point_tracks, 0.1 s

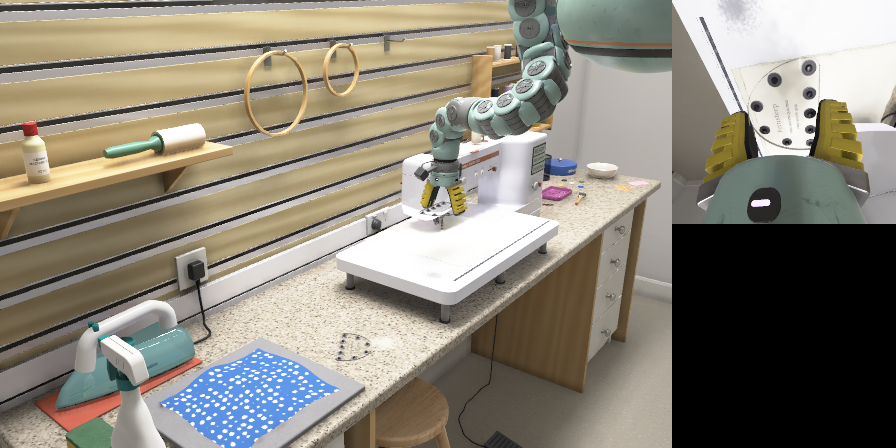R 268 -42 1583, 2 94 34, -76 -21 62, 64. Camera 724, -2 -94 -34
0: (444.1, 159.6, 1.542)
1: (457.0, 209.6, 1.557)
2: (428.1, 203.1, 1.609)

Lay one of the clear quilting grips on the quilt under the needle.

0: (457.9, 166.6, 1.581)
1: (469.5, 215.2, 1.598)
2: (442.3, 208.8, 1.647)
